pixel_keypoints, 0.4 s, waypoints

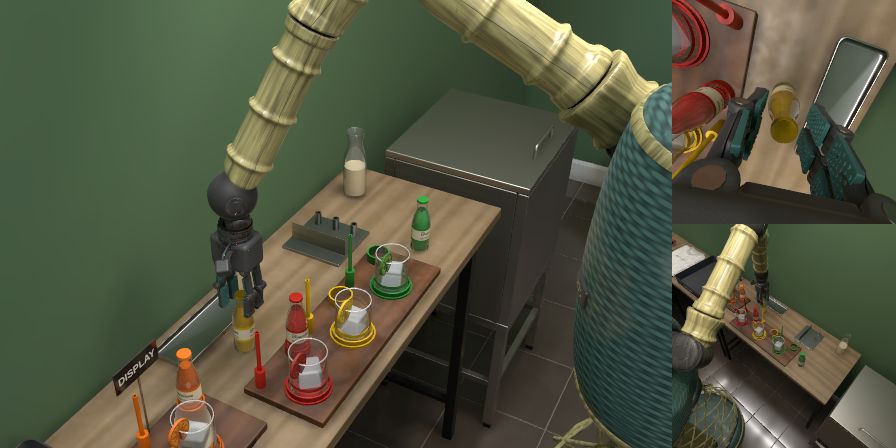R -178 139 1520, -1 82 57, -87 -29 41, 44. Base. Camera 1946, 0 -82 -57

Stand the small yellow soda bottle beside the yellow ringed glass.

R401532500413613504397605497 B500500500
